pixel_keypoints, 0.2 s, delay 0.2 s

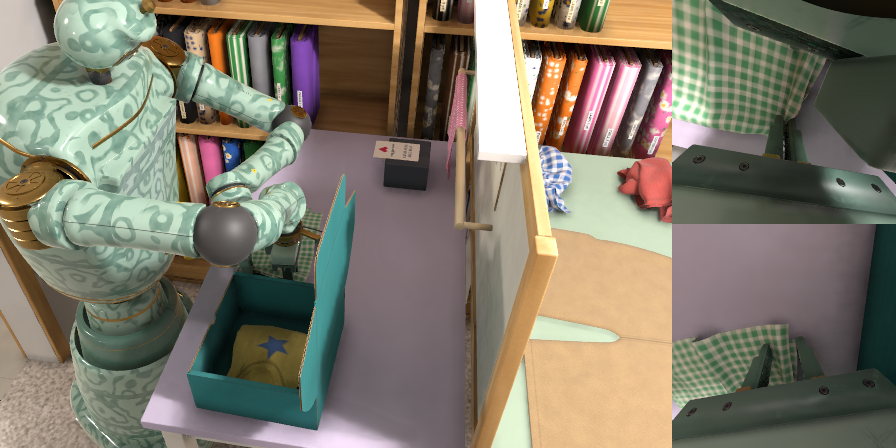R -96 109 1279, 3 71 70, -11 70 -70, 34. L -192 96 1293, 7 75 66, -5 66 -75, 4. Base. Camera 944, 0 -75 -66

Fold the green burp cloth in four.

R450516503457562500454586506 L401504502411569503412561500 B500500500
